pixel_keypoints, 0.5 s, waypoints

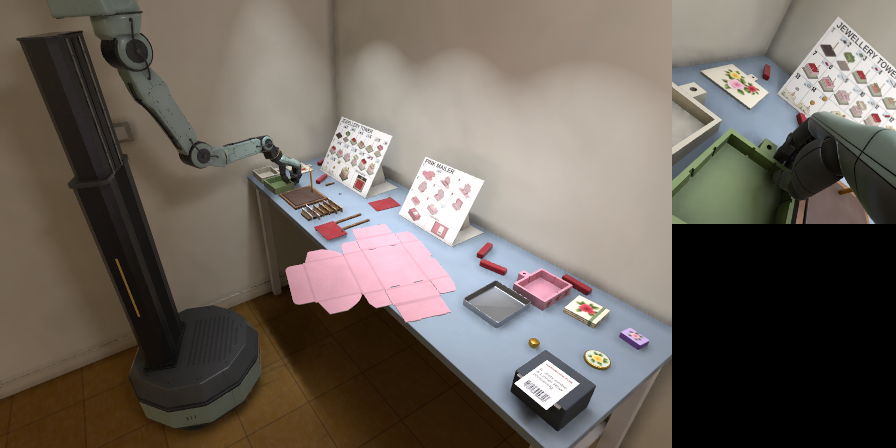R -221 -206 1952, 5 86 50, 83 -31 45, 1, tips 20 44 148, 30 65 150, 8 65 149, -13 48 74. Base. Camera 824, -5 -86 -50

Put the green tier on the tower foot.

R451393492453428493454428491t503522492i498489496m499490495r500501496 B500500500
